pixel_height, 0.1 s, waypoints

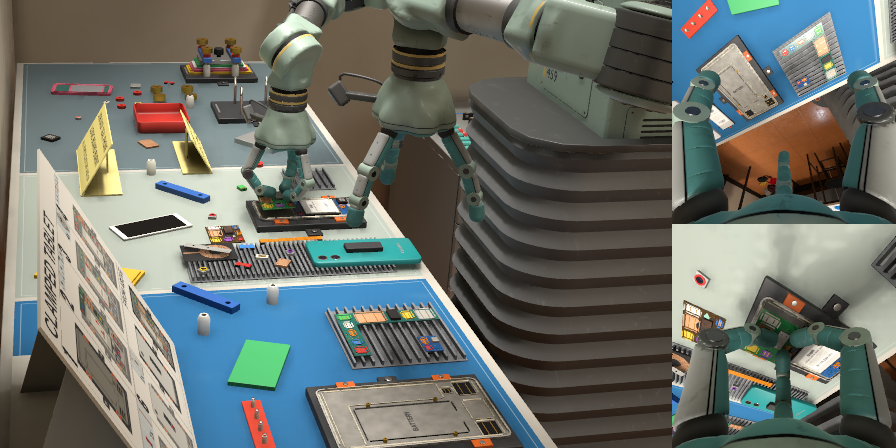R -49 662 1657, -2 100 -1, 97 2 24, 17, tips 0 -16 132, 15 7 131, -14 7 131. L 109 475 1203, 0 100 0, -22 0 97, 142, tips 0 82 147, 71 -41 147, -71 -41 147. Base. Camera 696, 2 39 92, 100 -6 0

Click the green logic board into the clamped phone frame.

R280201026500500501485t500503498i495496496m506498496 L405198221500500500500 B500500500
